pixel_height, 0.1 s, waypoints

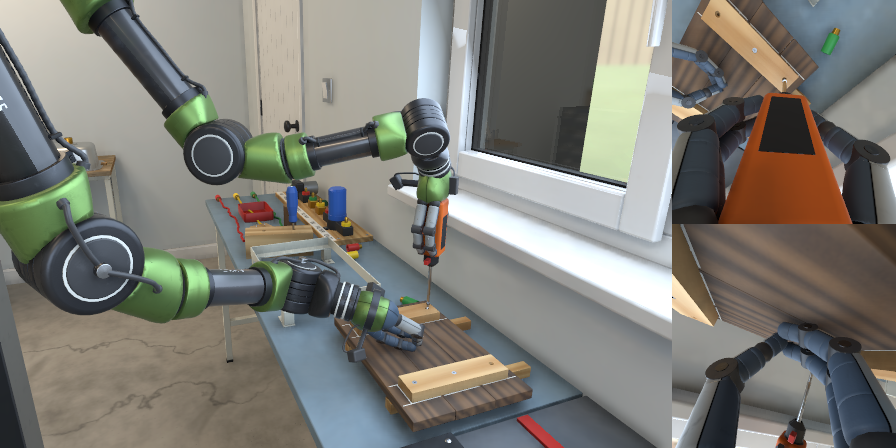R 134 453 733, 68 65 33, -67 38 63, 0, tips 0 -5 144, 12 3 144, -12 5 146. L 182 318 853, 1 100 0, 51 0 86, 35, tips 0 27 144, 12 -26 146, -12 -26 146. Base. Camera 511, 0 31 95, 100 0 0

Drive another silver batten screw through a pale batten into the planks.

R412340055500500500500t500501499i500504502m500499500 L430247183500499501486t500466485i500528490m500527490 B500500500
